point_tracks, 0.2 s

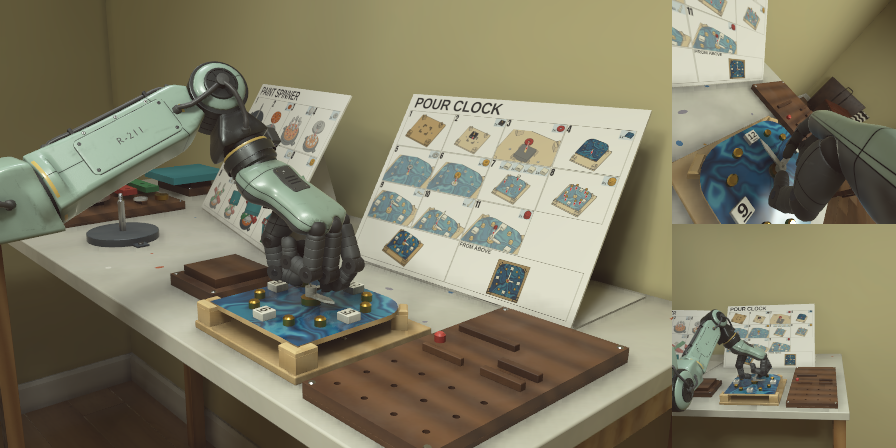R -31 83 867, 0 97 24, 86 12 -50, 11, tips 22 34 129, 25 76 130, 8 52 83, -13 49 74. Camera 1164, 0 -97 -24
0: (308.8, 194.4, 0.838)
1: (299.3, 288.4, 0.875)
2: (320.9, 292.7, 0.859)
3: (0.022, 0.034, 0.129)
4: (0.025, 0.076, 0.130)
5: (0.008, 0.052, 0.083)
6: (-0.013, 0.049, 0.074)

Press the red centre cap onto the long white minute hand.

0: (309.6, 189.5, 0.836)
1: (301.1, 284.1, 0.873)
2: (320.7, 287.9, 0.859)
3: (0.022, 0.037, 0.129)
4: (0.024, 0.076, 0.131)
5: (0.008, 0.052, 0.089)
6: (-0.013, 0.049, 0.079)
